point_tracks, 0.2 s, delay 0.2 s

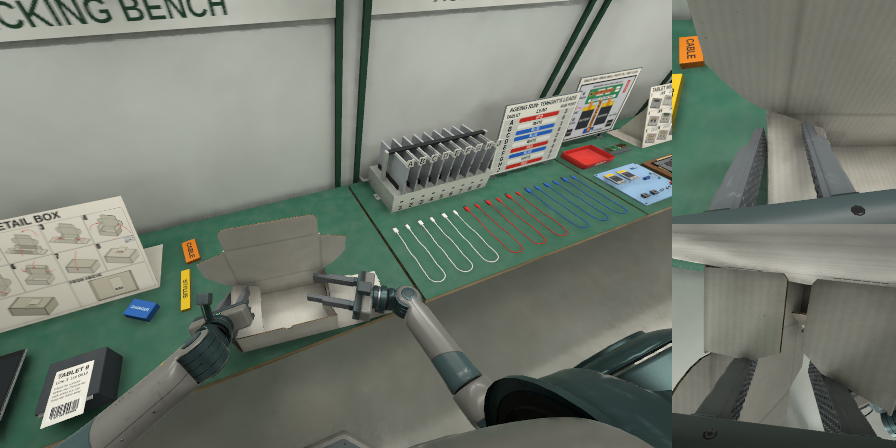R -61 180 781, -98 -13 12, -18 69 -70, 56. L -274 199 766, -11 -18 98, 94 -33 4, 39. Base. Camera 774, 0 -70 -72
0: (355.3, 292.9, 0.767)
1: (316.5, 275.1, 0.808)
2: (310.2, 297.8, 0.755)
10: (224.4, 316.1, 0.649)
11: (246.9, 290.5, 0.768)
12: (226.6, 297.8, 0.765)
base: (0.000, 0.000, 0.000)

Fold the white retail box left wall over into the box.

0: (355.5, 295.0, 0.773)
1: (316.9, 277.0, 0.813)
2: (310.7, 299.9, 0.760)
10: (231.5, 316.5, 0.663)
11: (251.5, 292.0, 0.782)
12: (231.6, 298.5, 0.778)
